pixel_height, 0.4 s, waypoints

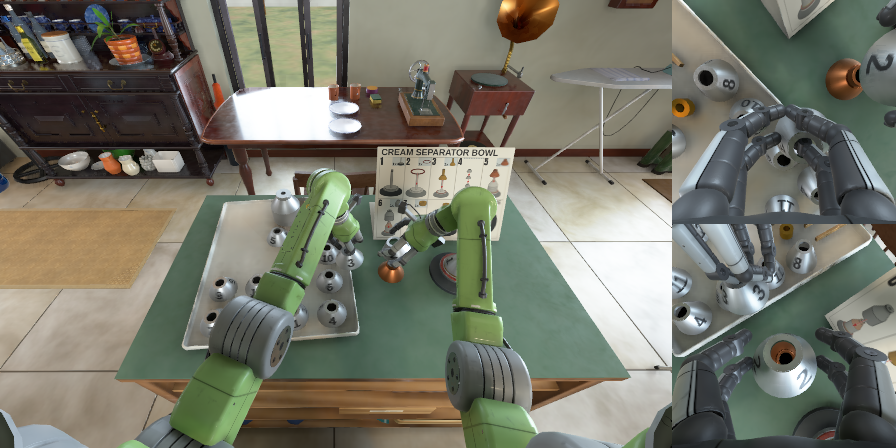R 155 583 482, -48 83 28, 46 -3 89, 70, tips 18 -43 147, 18 43 147, -18 45 146, -18 -46 146. L 29 602 505, 18 96 21, 76 0 -65, 0, tips 18 8 146, 18 -5 146, -18 -10 146, -18 6 146. Base. Camera 706, 0 72 70, 100 0 0

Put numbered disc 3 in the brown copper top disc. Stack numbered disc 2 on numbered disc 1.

R396234167506533506501t500500500i500500500m500492500r500508500 L345243104t500497499i500503499m500502499r500498499 B500500500
